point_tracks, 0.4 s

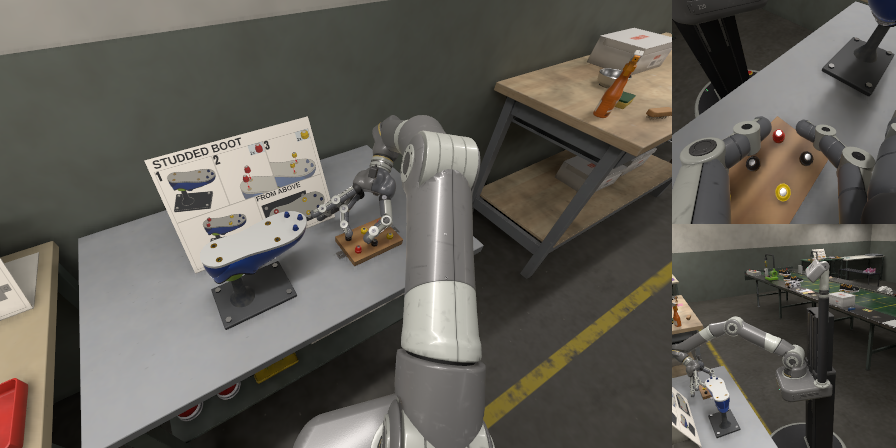R 61 21 837, -32 94 -11, -92 -28 27, 28, tips 0 -27 176, 30 122 160, 0 24 178, -30 125 157. Base. Head -14 46. Camera 694, 0 -70 -72
0: (372.3, 188.3, 0.850)
1: (367.0, 233.7, 0.830)
2: (349.6, 228.3, 0.843)
3: (0.000, -0.027, 0.176)
4: (0.030, 0.122, 0.160)
5: (0.000, 0.024, 0.178)
6: (-0.030, 0.125, 0.157)
base: (0.000, 0.000, 0.000)
head: (-0.245, 0.800)

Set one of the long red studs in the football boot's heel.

0: (384.9, 192.6, 0.815)
1: (365.5, 236.6, 0.821)
2: (352.7, 226.8, 0.846)
4: (0.030, 0.126, 0.156)
